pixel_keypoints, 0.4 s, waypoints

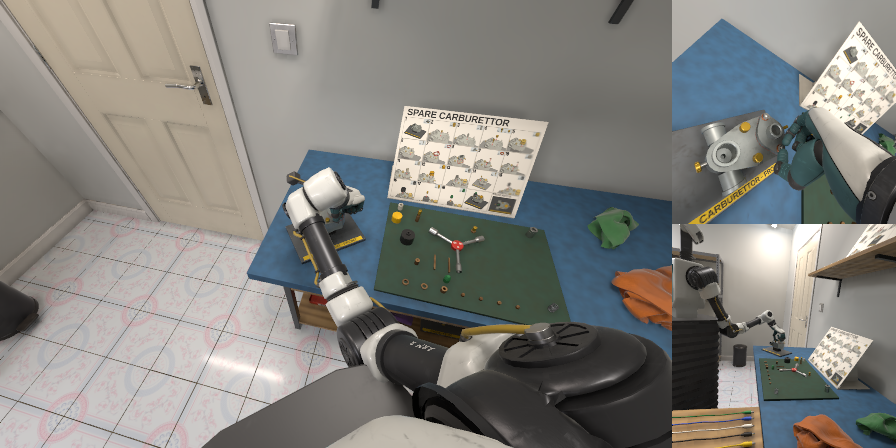R 16 -22 799, 0 65 76, 48 -66 57, 0, tips 18 36 107, 18 57 108, 6 43 74, -10 40 66, -21 39 60. Base. Head -26 49. Camera 694, 0 -65 -76

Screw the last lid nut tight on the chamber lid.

R506441501501491504507486498t500501498i500496498m500500497r500500497l500500497 E501500
